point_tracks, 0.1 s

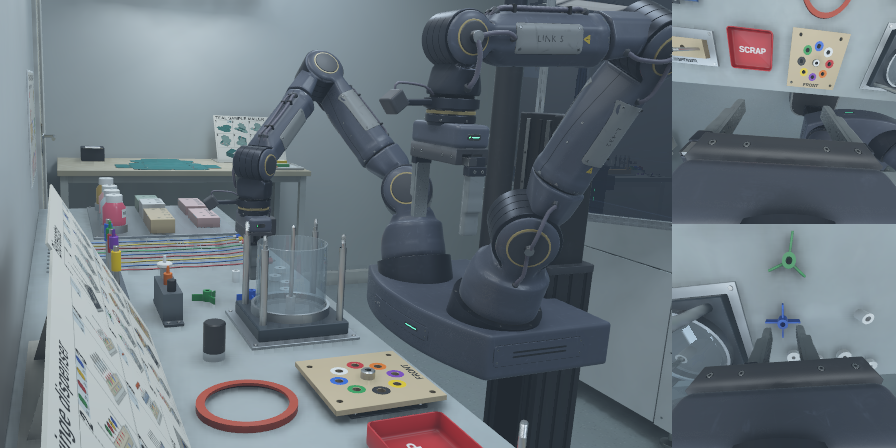R -174 97 1372, -5 98 19, -38 -20 91, 34. L 138 -10 862, -5 98 20, -39 -20 90, 110. Base. Camera 432, 5 -98 -19
0: (252.4, 212.9, 1.349)
1: (254.2, 273.4, 1.348)
2: (247.4, 266.6, 1.397)
10: (448.8, 122.1, 0.839)
11: (416.3, 206.4, 0.921)
12: (469.6, 225.5, 0.804)
base: (0.000, 0.000, 0.000)

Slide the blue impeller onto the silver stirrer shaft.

0: (252.4, 218.8, 1.352)
1: (254.1, 279.2, 1.351)
2: (247.2, 272.2, 1.400)
10: (449.3, 122.2, 0.839)
11: (416.8, 206.4, 0.921)
12: (470.1, 225.5, 0.804)
